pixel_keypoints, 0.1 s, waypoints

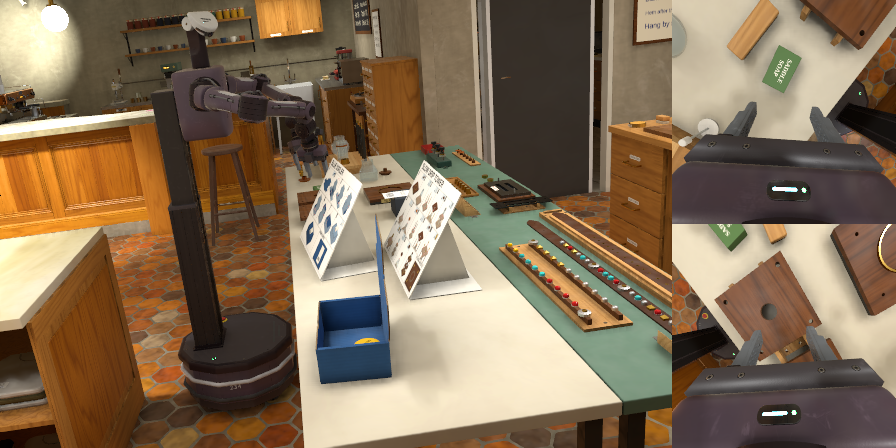R -70 -200 2487, 22 81 54, 92 1 -40, 63. L -129 -262 2782, 27 96 6, -82 26 -51, 78. Base. Camera 687, -11 -95 -30

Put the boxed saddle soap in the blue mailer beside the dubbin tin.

R492384523485424517506421529 L476383488470426492491420481 B500500500
